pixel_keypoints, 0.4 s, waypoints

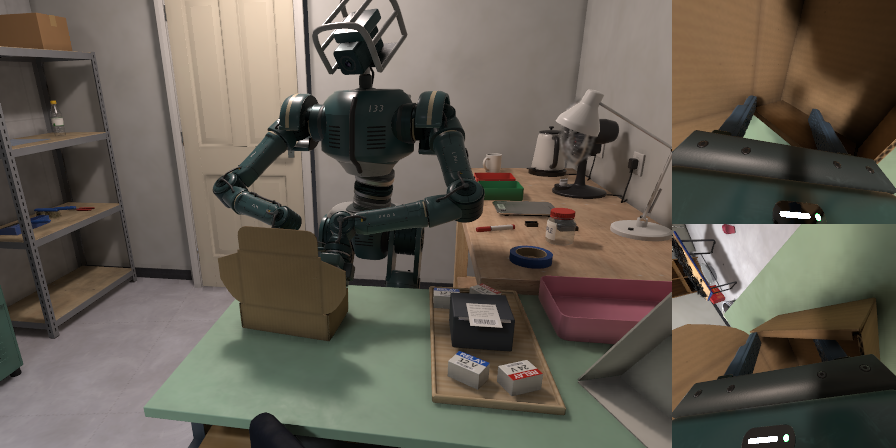R -190 180 1084, -31 90 -30, 39 40 83, 69. L -20 197 1021, -17 92 -36, 26 39 88, 74. Base. Camera 1393, -3 -95 -31

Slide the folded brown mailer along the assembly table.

R441522495414581492434598497 L497531498494613501482596495
